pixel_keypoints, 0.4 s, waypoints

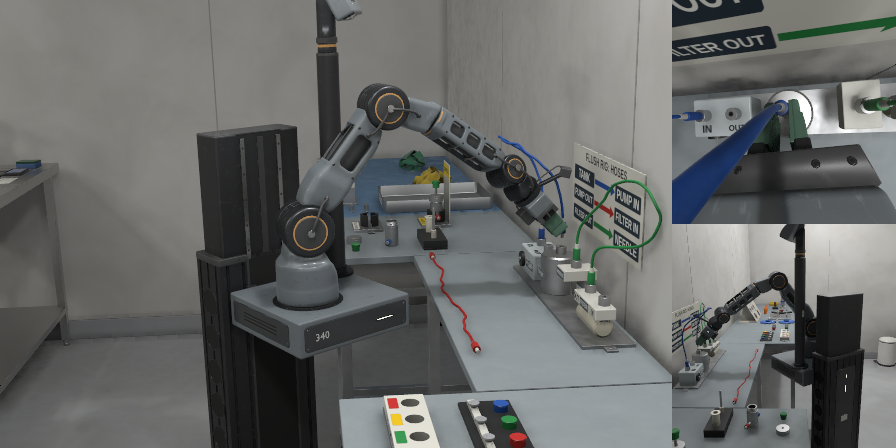R 522 7 2022, 69 68 25, 12 23 -97, 14. Base. Camera 665, -4 -97 -23

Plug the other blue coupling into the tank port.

R686451500716502497720505503 B500500500
